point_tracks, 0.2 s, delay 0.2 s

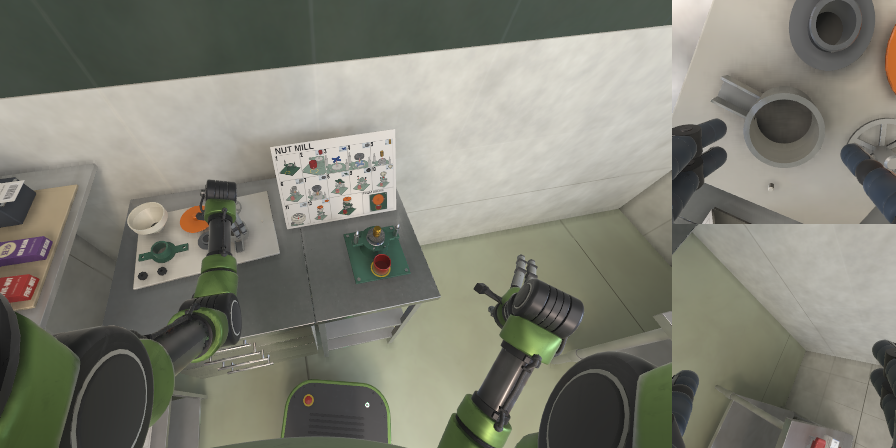R 414 151 703, 42 -21 88, 33 -87 -37, 126, tips 0 -75 146, 12 74 147, -12 74 147. L -351 -4 998, 0 54 84, -64 -65 42, 86, tips 0 52 146, 12 -51 147, -12 -51 147. Base. Camera 918, 0 -55 -84
0: (513.5, 309.6, 0.597)
1: (491.6, 309.1, 0.730)
2: (525.4, 261.0, 0.676)
3: (0.000, -0.075, 0.146)
4: (0.012, 0.074, 0.147)
5: (-0.012, 0.074, 0.147)
10: (220.2, 200.5, 0.897)
11: (224.4, 212.1, 1.020)
12: (239.7, 232.2, 0.975)
13: (0.000, 0.052, 0.146)
14: (0.012, -0.051, 0.147)
15: (-0.012, -0.051, 0.147)
base: (0.000, 0.000, 0.000)

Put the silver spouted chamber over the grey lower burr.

0: (513.5, 309.6, 0.597)
1: (491.5, 309.1, 0.730)
2: (525.3, 261.0, 0.676)
10: (223.4, 205.9, 0.920)
11: (227.1, 216.5, 1.043)
12: (242.2, 236.5, 0.998)
13: (0.000, 0.053, 0.146)
